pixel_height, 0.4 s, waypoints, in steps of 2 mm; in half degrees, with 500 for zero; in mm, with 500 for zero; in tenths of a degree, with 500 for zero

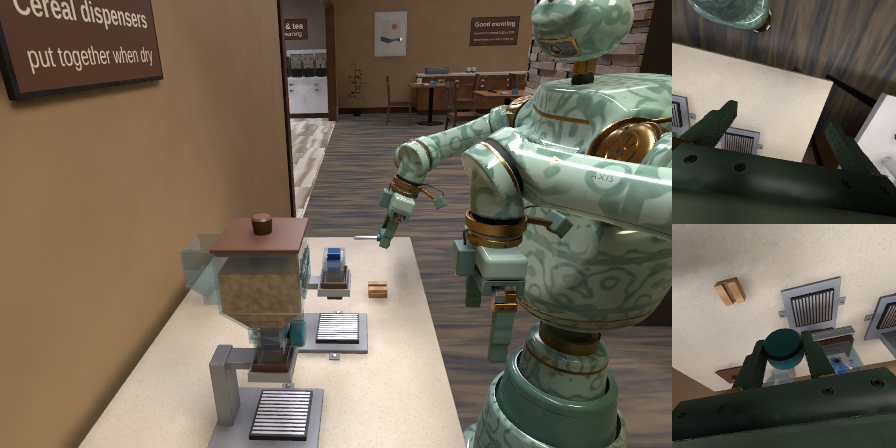R 105 416 953, -35 94 1, -5 0 -100, 43. L 186 337 486, 0 100 0, -5 0 -100, 110. Base. Camera 1375, -1 37 93, 100 3 0

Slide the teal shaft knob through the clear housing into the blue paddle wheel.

R382261466500499501490 L483322519 B500500500
